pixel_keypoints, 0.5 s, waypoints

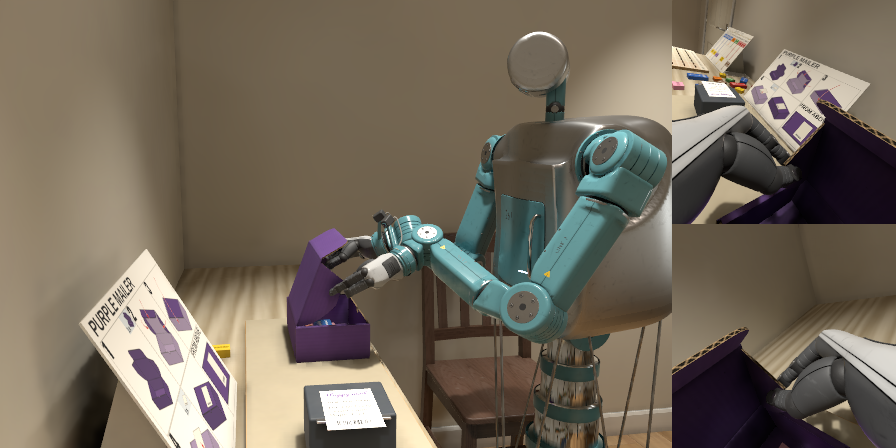R -34 103 1365, -77 54 -34, -48 -13 87, 0, tips 17 38 124, 17 51 126, 7 45 63. L 0 134 1159, -86 46 22, 17 -14 98, 0, tips 17 -38 124, 17 -51 125, 6 -45 63. Base. Camera 456, 0 -99 -15

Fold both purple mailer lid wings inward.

R532554511495590505489586509t501520492i503480490m500500500 L563598508509623511506629507t501480492i504521491m500500500 B500500500
